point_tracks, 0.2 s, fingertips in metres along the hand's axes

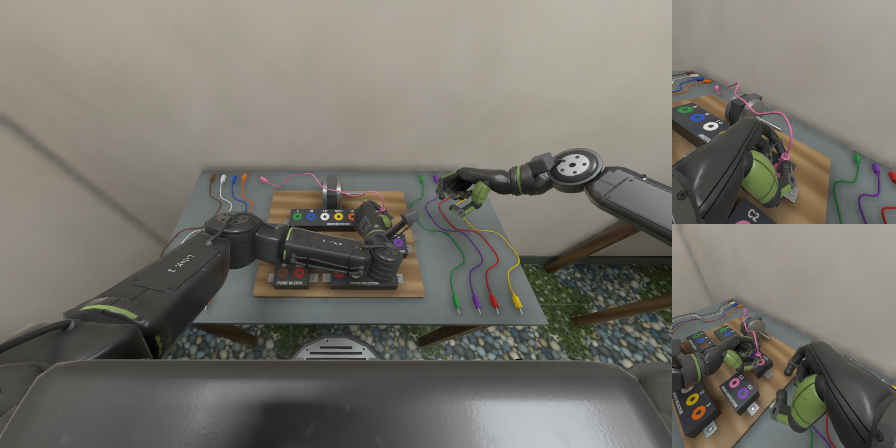R 259 -44 548, -54 66 53, -41 -75 52, 11, tips 17 28 106, 18 65 107, 6 43 74, -10 40 66, -21 39 59. L 131 -37 644, 53 -19 83, 70 64 -31, 2, tips 19 -35 106, 19 -57 108, 6 -45 62, -10 -44 55, -22 -42 50. Base. Head 0 56. Camera 582, 0 -56 -83
0: (487.3, 165.3, 0.484)
1: (447.2, 209.4, 0.540)
2: (438.7, 200.2, 0.556)
3 thumb: (0.017, 0.028, 0.106)
4 index: (0.018, 0.065, 0.107)
5 middle: (0.006, 0.043, 0.074)
6 ring: (-0.010, 0.040, 0.066)
7 little: (-0.021, 0.039, 0.059)
10: (363.2, 216.8, 0.545)
11: (384.2, 212.2, 0.641)
12: (378.4, 207.5, 0.647)
13 thumb: (0.019, -0.035, 0.106)
14 index: (0.019, -0.057, 0.108)
15 middle: (0.006, -0.045, 0.062)
16 ring: (-0.010, -0.044, 0.055)
17 little: (-0.022, -0.042, 0.050)
base: (0.000, 0.000, 0.000)
head: (0.002, 0.979)

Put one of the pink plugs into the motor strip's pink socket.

0: (487.3, 165.2, 0.485)
1: (447.2, 209.4, 0.540)
2: (438.6, 200.1, 0.556)
4 index: (0.018, 0.066, 0.107)
5 middle: (0.006, 0.043, 0.075)
7 little: (-0.021, 0.039, 0.060)
10: (363.7, 216.0, 0.546)
11: (383.2, 212.5, 0.645)
12: (377.8, 208.1, 0.651)
13 thumb: (0.019, -0.050, 0.097)
14 index: (0.022, -0.043, 0.098)
15 middle: (0.006, -0.046, 0.061)
head: (0.002, 0.976)
